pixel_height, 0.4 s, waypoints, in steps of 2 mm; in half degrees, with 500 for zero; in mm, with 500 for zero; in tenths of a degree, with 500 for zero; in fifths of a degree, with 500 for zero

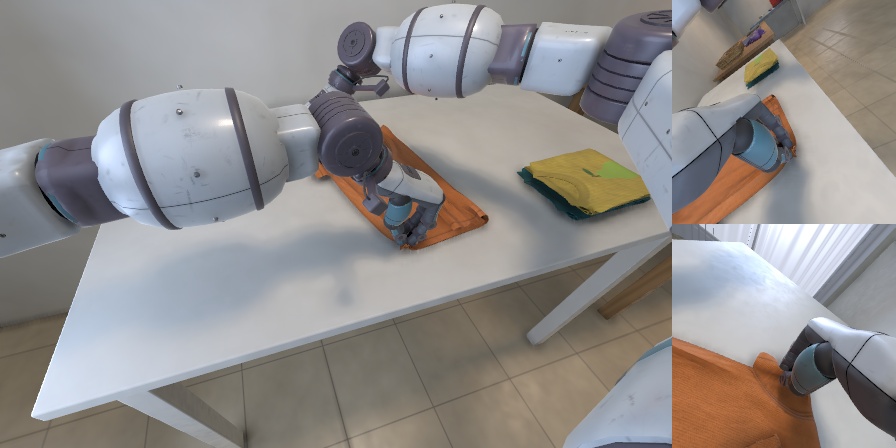R -47 400 606, -1 100 -1, -93 -1 -36, 0, tips 16 53 151, 26 68 154, 6 68 154. L 129 401 360, 3 100 1, -93 3 -36, 0, tips 22 -51 152, 31 -69 154, 6 -64 152. Base. Head -30 46. Camera 1221, 0 72 70, 100 0 0

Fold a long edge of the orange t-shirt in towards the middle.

R316157414500500501500t509527487i504478490m501490495 L404234411500500501500t503472487i498521491m501505497
